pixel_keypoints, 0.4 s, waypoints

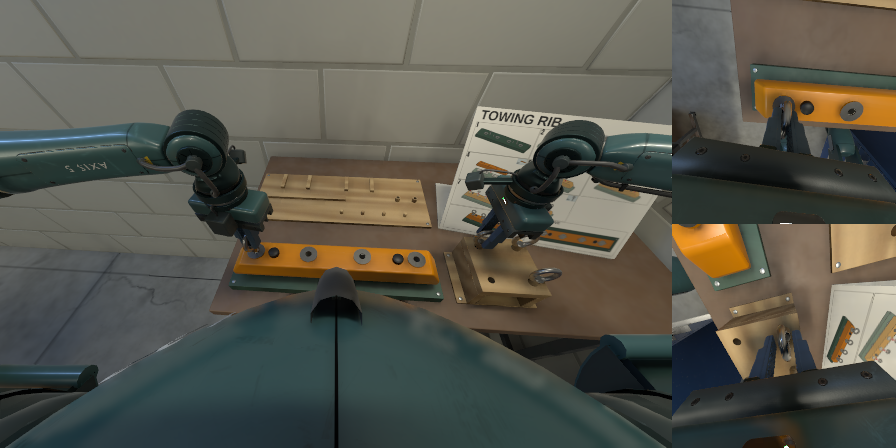R 316 27 469, 0 62 79, 7 -78 62, 24. L -166 32 435, 0 62 79, 98 16 -13, 9. Base. Head 0 52. Camera 1338, 0 -62 -79

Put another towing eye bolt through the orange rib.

R684460508649525523646513491 L391456498415528489412517507 B500500500 E501500
